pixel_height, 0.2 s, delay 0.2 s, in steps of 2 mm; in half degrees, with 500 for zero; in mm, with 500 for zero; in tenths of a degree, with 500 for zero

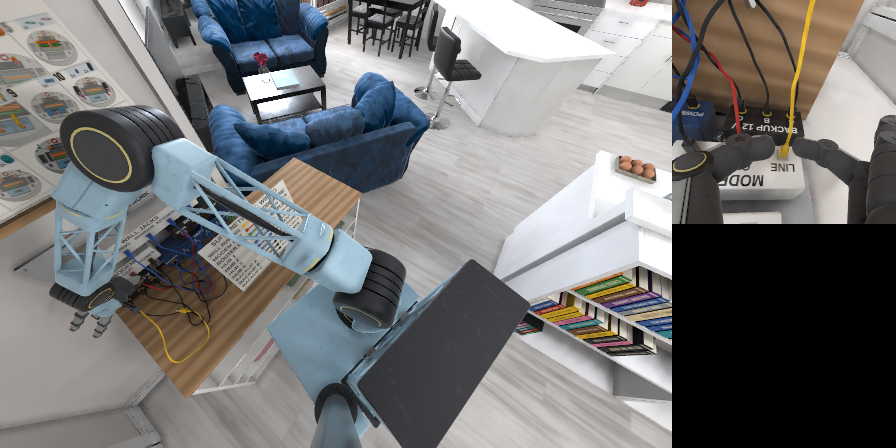R -748 804 211, -43 89 16, -46 -6 -89, 18, tips 0 -22 157, 30 114 166, 0 19 160, -30 125 156. Base. Camera 1809, 0 84 54, 100 0 0

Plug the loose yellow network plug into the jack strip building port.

R146301497502481503504t500498500i500505496m500501500r500500500
